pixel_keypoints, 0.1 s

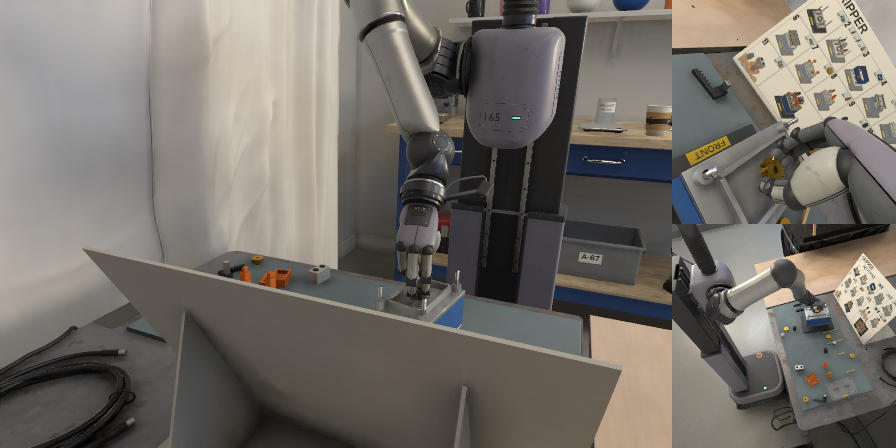R 119 89 674, 0 95 31, -33 29 -90, 18, tips 13 24 104, 20 54 105, 5 55 105, -8 36 47. Base. Camera 1146, 0 -95 -31

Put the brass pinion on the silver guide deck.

R588476502584593493582603512t502514496i498491497m500495498r500500500 B500500500
